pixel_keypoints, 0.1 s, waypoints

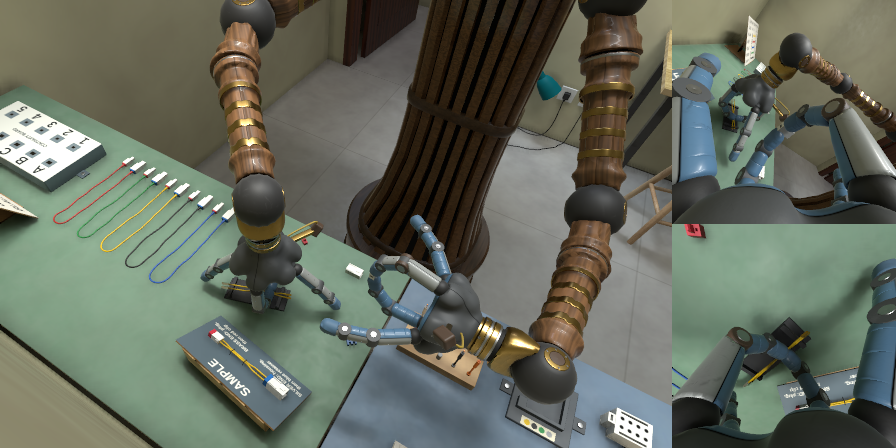R -136 142 852, -6 63 77, -20 75 -63, 0, tips 0 -6 161, 137 0 165, 0 8 163, -138 0 164. L 55 77 663, -83 -46 31, 6 -63 -77, 8, tips 0 14 161, 116 0 177, 0 -14 161, -140 0 161. Base. Camera 1577, 6 -63 -77

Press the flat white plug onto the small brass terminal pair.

R430553506435594507432610503t500502499i499500500m500495496r500500500 L600628500534565505532575496t500488491i501500500m500520484r499500499 B500500500
